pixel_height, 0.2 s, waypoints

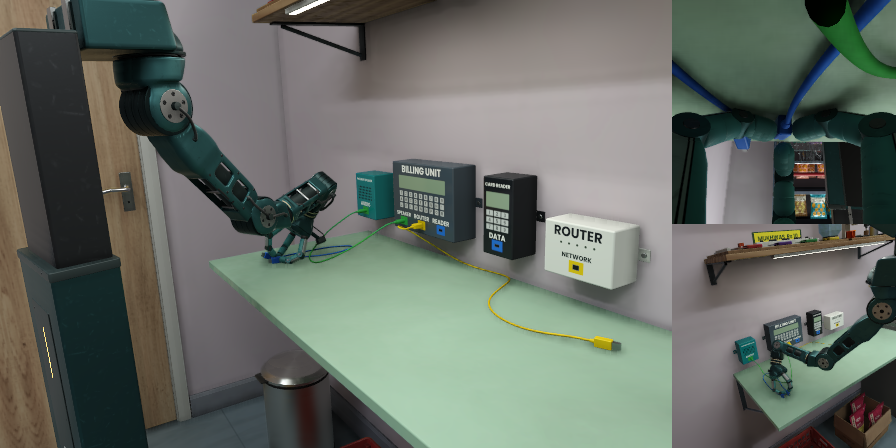R -192 410 1411, -57 74 -34, 13 -33 -94, 17, tips 0 -16 136, 15 9 136, -15 8 137. Base. Camera 420, -1 22 98, 100 6 0

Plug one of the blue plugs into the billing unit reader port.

R273249039499500500492t500500500i500500500m510494500
